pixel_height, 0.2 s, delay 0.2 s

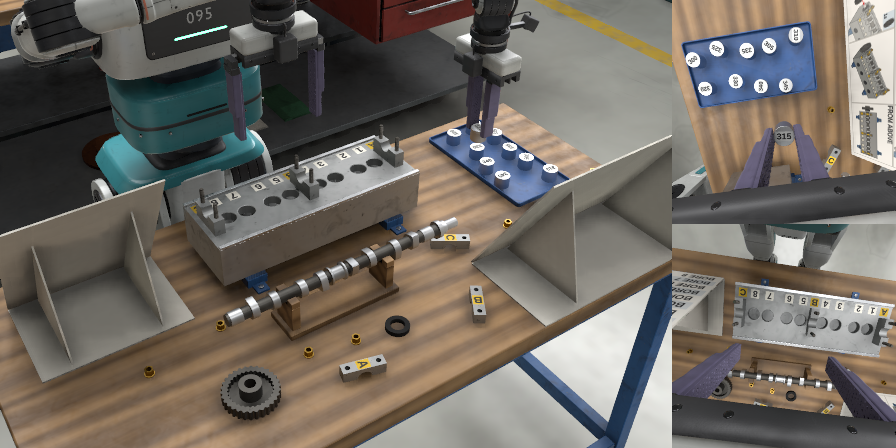R -93 700 1154, 0 100 0, 84 0 54, 128. L 276 834 1348, 1 100 -1, 54 -1 -84, 29. Base. Camera 995, 0 62 78, 100 0 0

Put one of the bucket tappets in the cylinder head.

R277118294500500500500 L423113200500500502471 B500500500
